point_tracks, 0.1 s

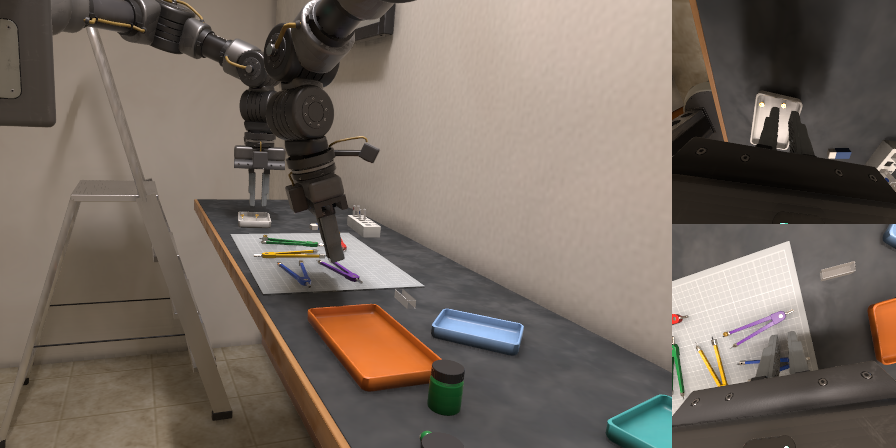R -3 41 796, 23 93 29, 28 23 -93, 12. L -176 -53 1203, -6 98 20, 98 2 19, 15. Base. Camera 257, 6 -98 -21
0: (314.0, 173.7, 0.761)
1: (330.2, 247.2, 0.812)
2: (336.1, 253.2, 0.781)
10: (258.9, 146.1, 1.178)
11: (264.9, 199.6, 1.206)
12: (249.4, 199.2, 1.199)
base: (0.000, 0.000, 0.000)

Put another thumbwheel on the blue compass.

0: (302.4, 176.3, 0.741)
1: (321.1, 245.4, 0.806)
2: (333.4, 250.9, 0.780)
10: (258.9, 146.2, 1.178)
11: (264.8, 199.7, 1.206)
12: (249.3, 199.3, 1.199)
